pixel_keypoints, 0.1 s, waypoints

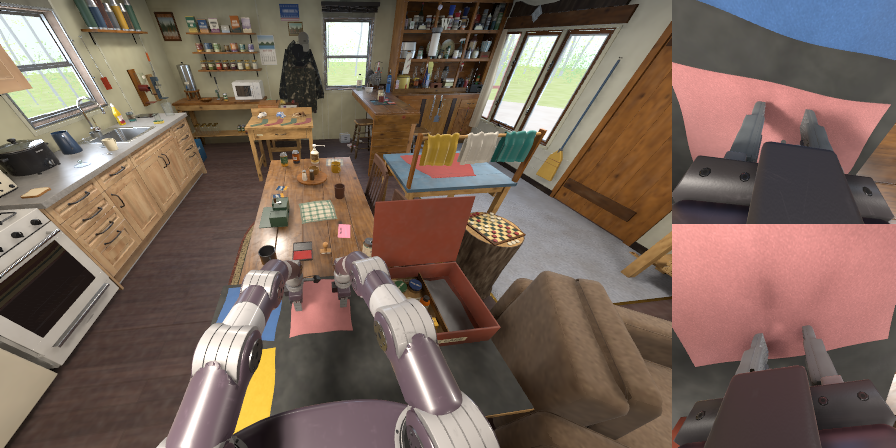R 29 329 977, 0 77 63, -11 -63 77, 43. L -160 338 960, 1 78 63, -11 -63 77, 43. Base. Camera 894, 0 -77 -64

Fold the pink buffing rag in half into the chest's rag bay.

R506586501506620501505602501 L459592501462607501462627502 B500500501
